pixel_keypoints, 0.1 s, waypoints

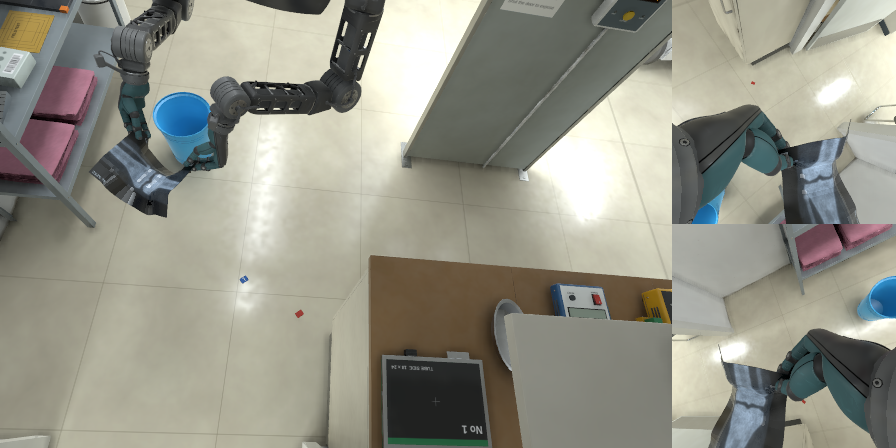R -524 -233 1051, 21 97 14, -64 3 76, 0, tips 15 39 124, 22 50 125, 6 49 125, -13 48 122. L -378 -153 1036, -91 34 25, -41 -62 -67, 0, tips 15 -40 124, 21 -50 126, 3 -50 125, -12 -47 121. Base. Camera 1910, 15 -41 -90

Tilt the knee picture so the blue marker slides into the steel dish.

R292307508306374505304376511t498525489i497485492m499492495r500498500 L396392510t498474488i497521490m501506496r500502498 B500500500
